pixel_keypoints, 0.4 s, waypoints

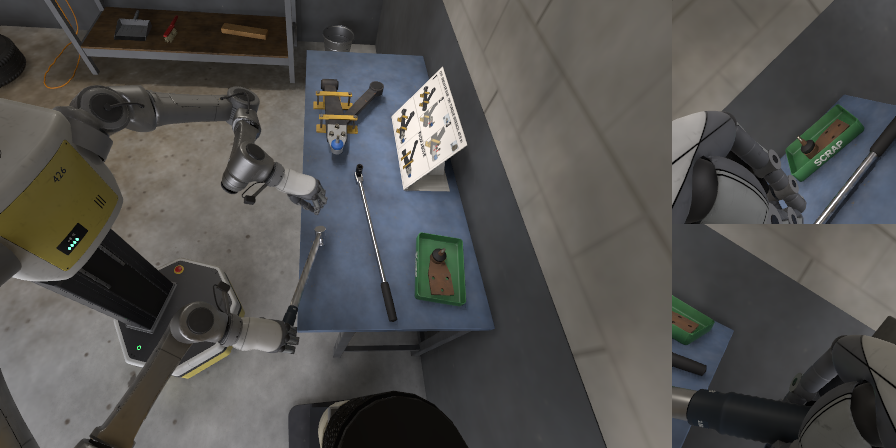R -119 274 778, 27 45 85, 95 2 -31, 0, tips 17 42 131, 23 58 134, 6 50 131, -11 54 130. L -65 -46 920, 25 44 86, -96 -3 29, 0, tips 18 -47 133, 26 -58 136, 6 -57 134, -11 -55 131. Base. Camera 1025, 7 -50 -87

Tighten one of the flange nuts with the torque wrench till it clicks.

R428651501447662501455664501t490522491i498482492m500499499r500499500 L463440502473475503482475500t500498500i499502499m500500500r500499500 B482544483
